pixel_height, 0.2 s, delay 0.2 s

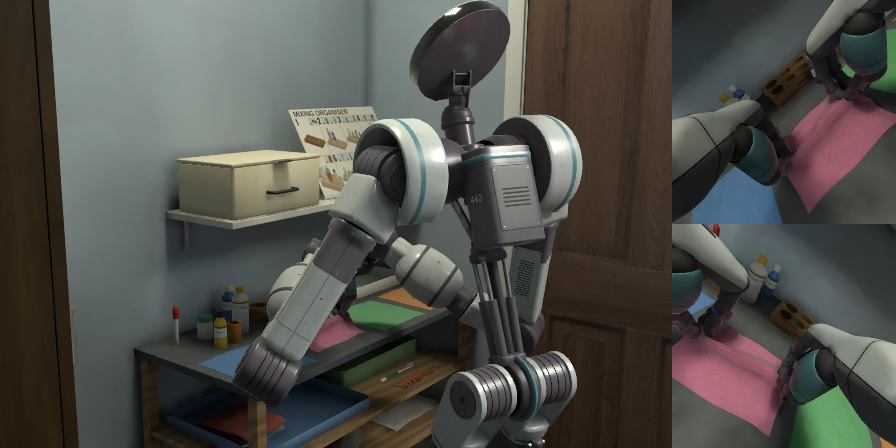R 18 664 2120, 1 100 1, -81 0 58, 0, tips 25 57 148, 29 75 153, 7 59 153. L -90 670 1992, 0 100 0, 59 0 -81, 1, tips 20 -43 152, 30 -61 154, 6 -69 152. Base. Camera 718, 0 19 98, 100 0 0

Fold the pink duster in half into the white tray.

R341300086500500500500t500518492i500486495m500491495 L302315080499500500499t505467486i499523489m500505498 B500500500
